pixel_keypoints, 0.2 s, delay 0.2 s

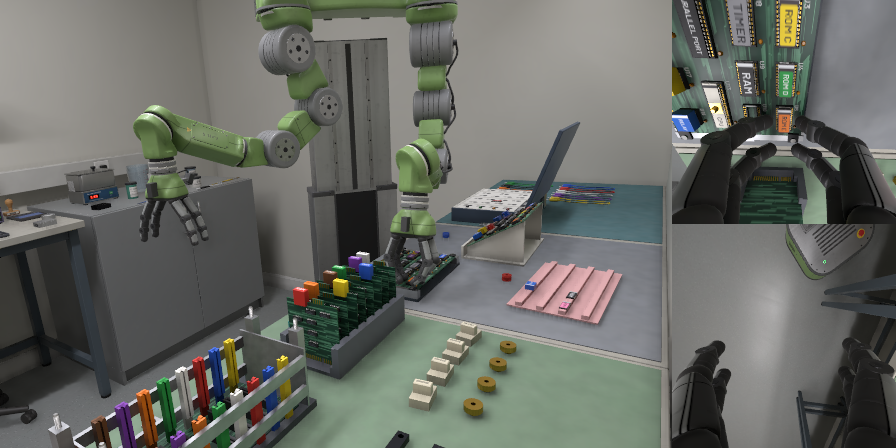R -381 28 1103, 6 96 26, 92 4 -39, 126, tips 18 -74 147, 18 74 147, -18 74 147, -18 -74 147. L 160 116 1017, -5 99 9, 84 9 -54, 24, tips 18 20 147, 18 -20 146, -18 -16 146, -18 17 146. Base. Camera 425, -6 -96 -26

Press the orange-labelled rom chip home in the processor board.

R330441500315514500363519500m500500500 L576487496580572498564568494t500494500i500504500m500504500r500496500 B500500500
